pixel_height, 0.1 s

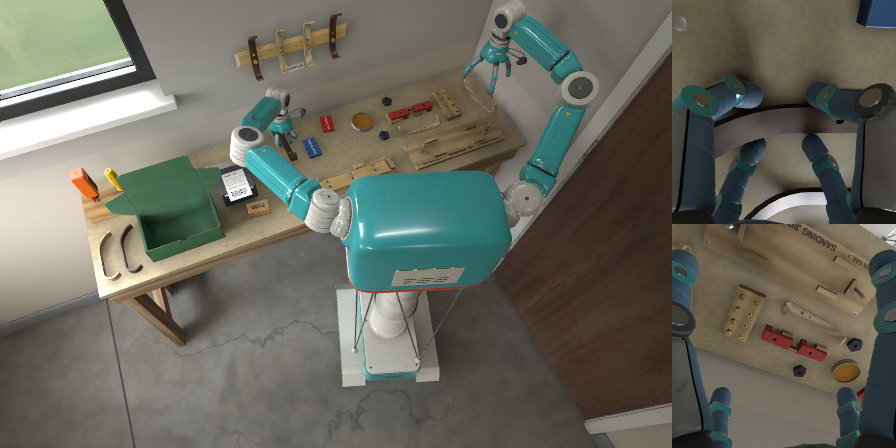R 499 1038 1127, 0 100 0, -100 0 -7, 126, tips 0 -73 123, 72 0 123, 0 72 123, -72 0 123. L -183 1351 1114, 0 100 0, 94 0 -34, 43, tips 0 29 123, 28 0 123, 0 -28 123, -28 0 123. Base. Camera 1363, 1 88 48, 100 -1 0

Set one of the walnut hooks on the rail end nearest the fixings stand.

R485074324t500500500i500500500m500500500r500500500 L282138011500500500494t500495500i496500500m500504500r504500500 B500500500
